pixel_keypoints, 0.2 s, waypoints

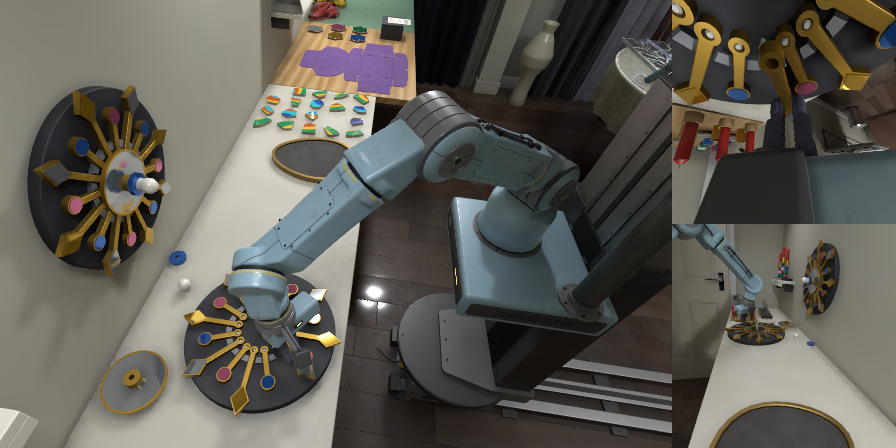R -85 235 667, 17 81 55, 70 -50 52, 9. Base. Camera 1514, 6 -68 -73

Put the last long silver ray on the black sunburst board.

R433637494444710495454700486 B500500500
